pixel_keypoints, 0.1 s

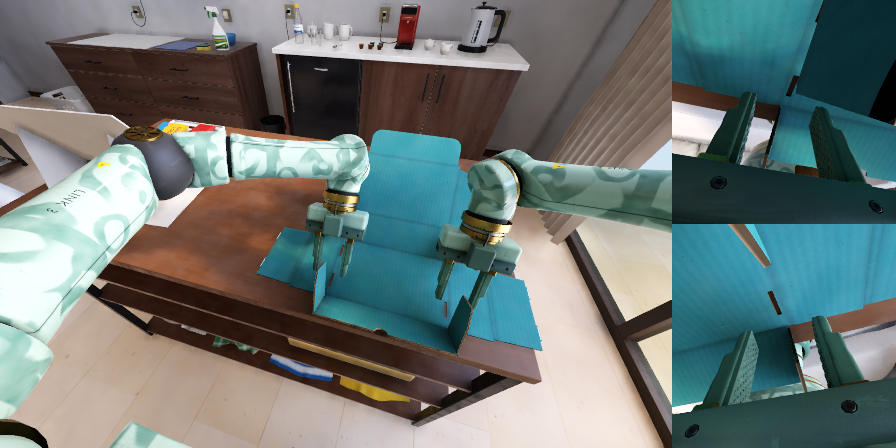R 216 129 439, -15 93 34, 94 24 -23, 46. L -12 86 495, -15 96 24, 96 20 -19, 45. Base. Head 16 46. Camera 454, 0 -70 -72

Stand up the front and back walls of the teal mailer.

R651512421601589472644610463 L501472468509564488478553488 B500500500
